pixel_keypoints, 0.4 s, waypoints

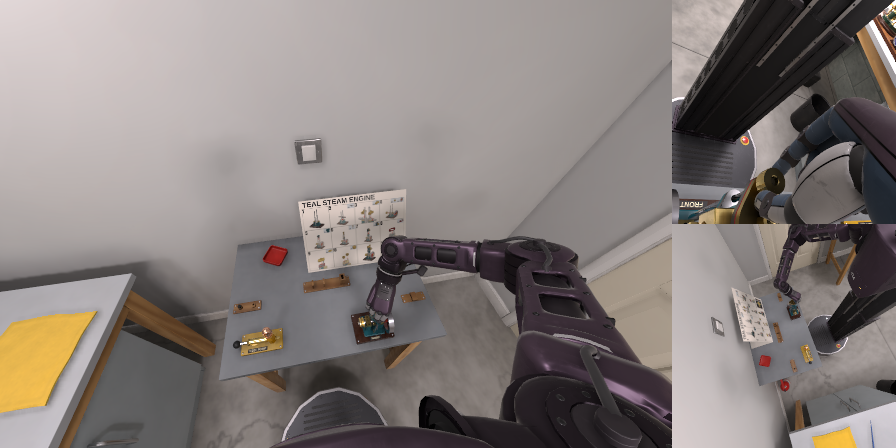R 127 249 628, -1 66 75, -36 70 -62, 6, tips 14 26 104, 14 53 105, 5 36 62, -8 34 56, -18 33 50. Base. Camera 829, 0 -66 -75

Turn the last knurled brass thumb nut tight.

R553604501547629492542633510t500513496i501488496m500500496r500500496l501501496 B500500500
